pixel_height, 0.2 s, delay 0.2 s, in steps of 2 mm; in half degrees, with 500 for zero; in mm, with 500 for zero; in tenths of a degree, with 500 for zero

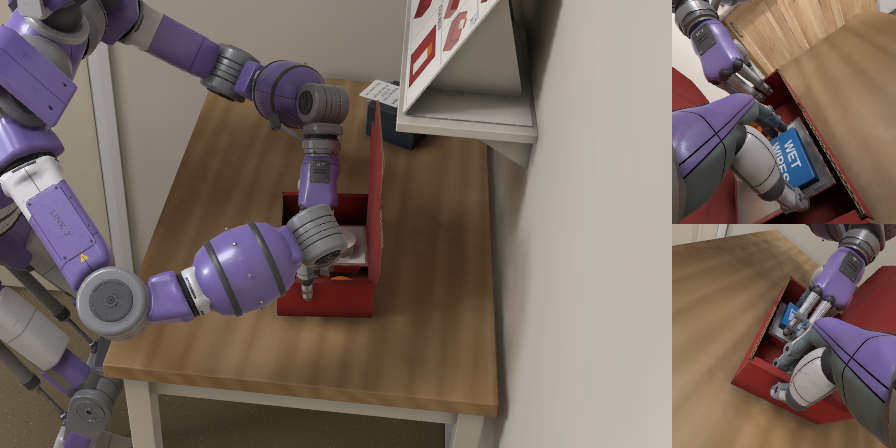R 4 1053 1146, 0 100 0, 6 0 100, 3, tips 17 35 124, 27 52 125, 9 54 125, -10 42 57. L 1 1059 1294, -1 100 0, -1 0 100, 84, tips 15 3 124, 24 -96 125, 7 -96 125, -10 -40 66. Base. Camera 1892, 3 63 78, 100 -4 0

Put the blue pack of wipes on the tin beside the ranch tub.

R308287419500500500497t504533484i492483491m495485492r500500500 L309223426500500500501t500500500m500499500r500500500
